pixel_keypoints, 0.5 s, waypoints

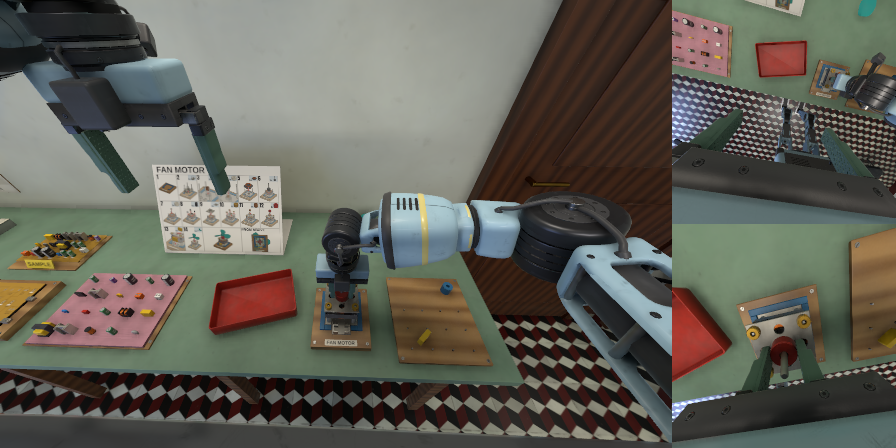R 15 169 556, 1 74 67, 100 2 -3, 34. L -201 -52 276, 0 74 67, 100 2 -2, 110. Base. Head 2 42. Camera 609, 0 -74 -67

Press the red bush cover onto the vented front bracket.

R506556507496601505514602505 L272256505389435504287433504 B500501500 E500499
